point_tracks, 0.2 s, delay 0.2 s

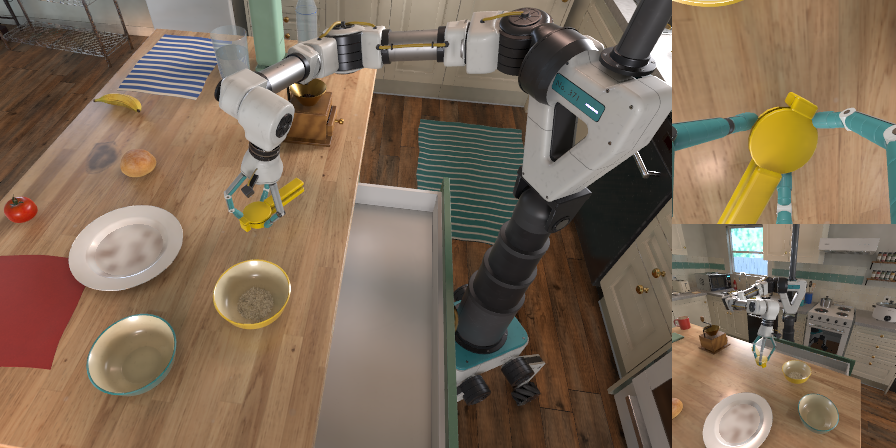R -182 -23 1004, -21 58 79, -69 -65 30, 57, tips 0 -34 198, 30 18 199, -31 18 199. Base. Camera 971, 1 -65 -76
0: (259.9, 178.4, 0.910)
1: (266.9, 223.9, 0.992)
2: (245.4, 202.2, 1.016)
3: (0.000, -0.034, 0.198)
4: (0.030, 0.018, 0.199)
5: (-0.031, 0.018, 0.199)
base: (0.000, 0.000, 0.000)

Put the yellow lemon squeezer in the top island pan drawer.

0: (294.2, 208.7, 0.857)
1: (298.4, 252.3, 0.941)
2: (274.9, 237.5, 0.953)
3: (0.000, -0.007, 0.191)
4: (-0.005, -0.001, 0.187)
5: (0.006, -0.004, 0.186)
